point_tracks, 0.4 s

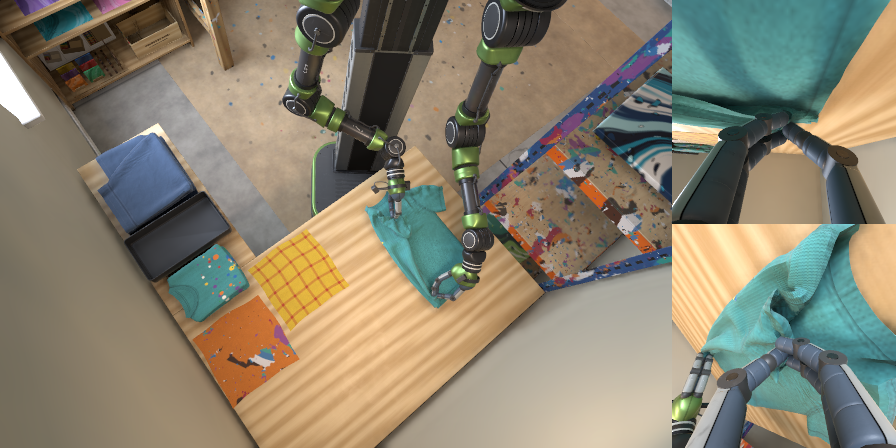R 214 -35 1457, 7 77 63, -10 -62 78, 0, tips 0 -3 146, 12 0 145, -12 8 148. L 344 233 1383, -62 57 54, 56 80 -21, 0, tips 0 7 145, 12 -4 147, -12 -3 146. Base. Camera 1399, 7 -30 -95
0: (395.5, 185.2, 1.382)
1: (395.5, 214.9, 1.449)
2: (394.3, 211.5, 1.465)
3: (0.000, -0.003, 0.146)
4: (0.012, 0.000, 0.145)
5: (-0.012, 0.008, 0.148)
10: (464.6, 274.1, 1.318)
11: (438.4, 294.4, 1.381)
12: (434.8, 289.5, 1.385)
13: (0.000, 0.007, 0.145)
14: (0.012, -0.004, 0.147)
15: (-0.012, -0.003, 0.146)
base: (0.000, 0.000, 0.000)

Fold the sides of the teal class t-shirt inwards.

0: (396.9, 184.7, 1.384)
1: (397.0, 214.4, 1.452)
2: (395.8, 211.1, 1.467)
3: (0.000, 0.024, 0.128)
4: (0.012, -0.016, 0.136)
5: (-0.012, -0.018, 0.134)
10: (463.5, 274.8, 1.317)
11: (437.3, 295.1, 1.380)
12: (433.7, 290.1, 1.384)
13: (0.000, -0.018, 0.129)
14: (0.012, 0.017, 0.135)
15: (-0.012, 0.017, 0.135)
